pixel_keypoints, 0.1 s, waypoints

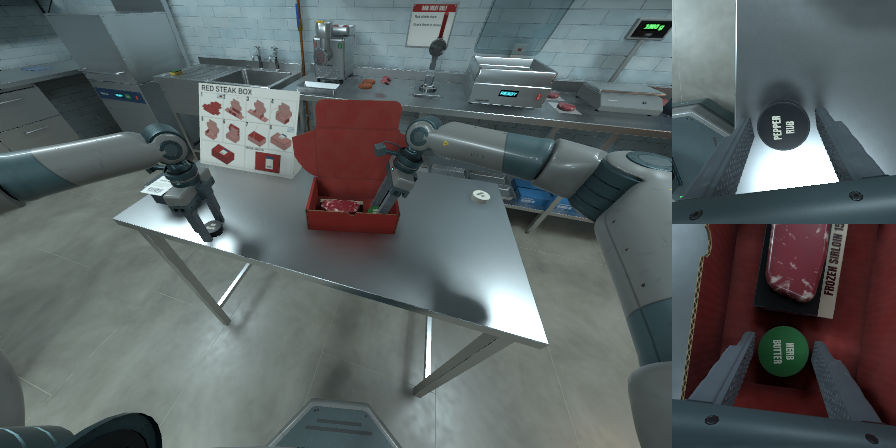R 126 -40 698, -31 66 69, 8 -70 71, 64. L -362 12 662, 1 70 71, 8 -71 70, 69. Base. Head 4 45. Camera 490, 0 -71 -71

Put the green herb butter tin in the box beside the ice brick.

R562405429543472429540443445 L359456500381496479373513521 B500500500 E497500
